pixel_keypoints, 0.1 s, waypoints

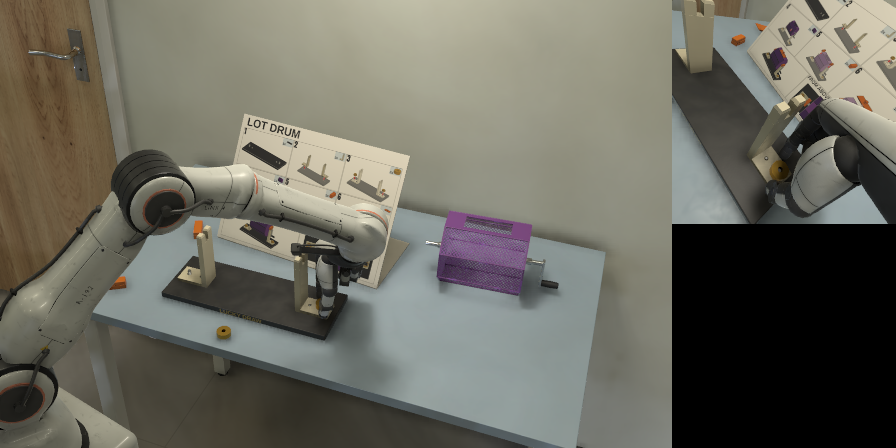R -27 159 1629, -15 84 52, -12 -53 84, 22, tips 22 37 176, 21 98 178, 9 63 100, -14 58 89, -31 57 80. Base. Camera 1116, 1 -82 -58

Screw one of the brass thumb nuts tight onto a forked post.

R492541499485621498483601501t499500500i499500500m500500504r500500504l500500502 B500500500
